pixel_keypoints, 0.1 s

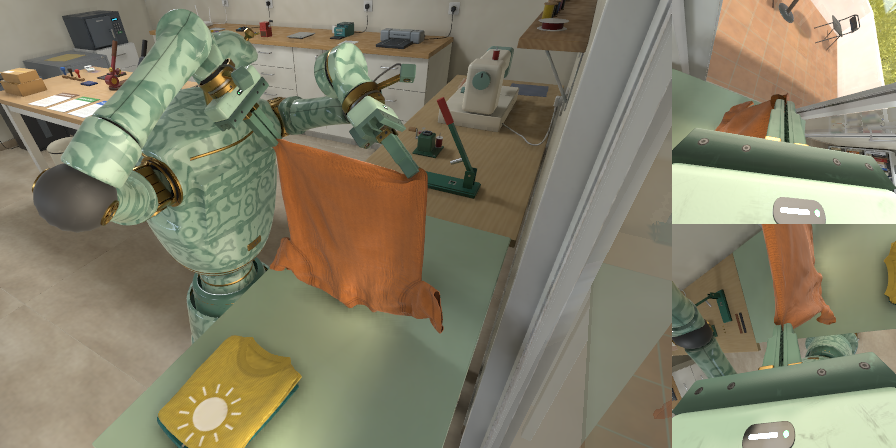R -121 -163 723, 54 59 60, -44 80 -39, 2. L 119 -87 606, 53 83 -20, -46 8 -88, 3. Base. Camera 1492, -4 -80 -59

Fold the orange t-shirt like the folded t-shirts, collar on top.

R378303476428378469423386471 L523344474563430467566431462
